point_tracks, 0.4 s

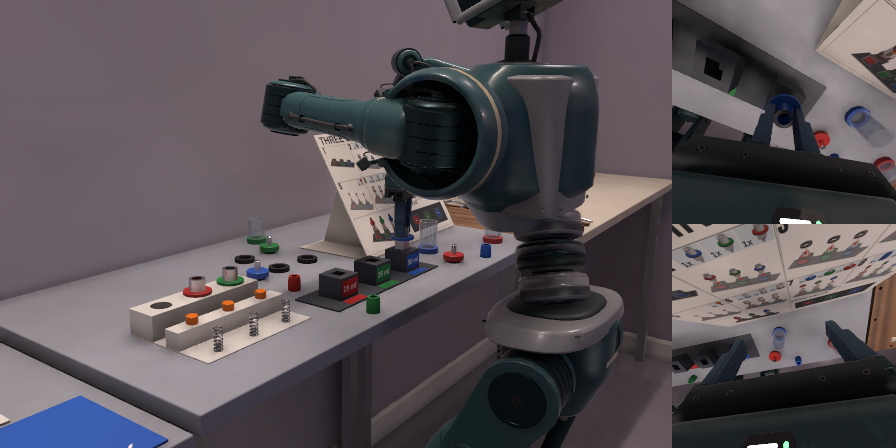R 160 -167 1588, -1 97 22, 60 -18 78, 110. L 137 10 1391, -1 97 22, 38 -20 90, 25. Base. Camera 406, 0 -98 -22
0: (404.4, 100.3, 1.561)
1: (388.1, 154.8, 1.538)
2: (417.0, 149.6, 1.639)
10: (403.3, 170.1, 1.364)
11: (404.8, 225.6, 1.411)
12: (398.4, 230.2, 1.370)
base: (0.000, 0.000, 0.000)

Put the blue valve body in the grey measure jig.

0: (404.4, 100.3, 1.561)
1: (388.0, 154.8, 1.538)
2: (417.0, 149.6, 1.639)
10: (403.7, 171.8, 1.365)
11: (403.4, 228.5, 1.401)
12: (400.6, 230.6, 1.382)
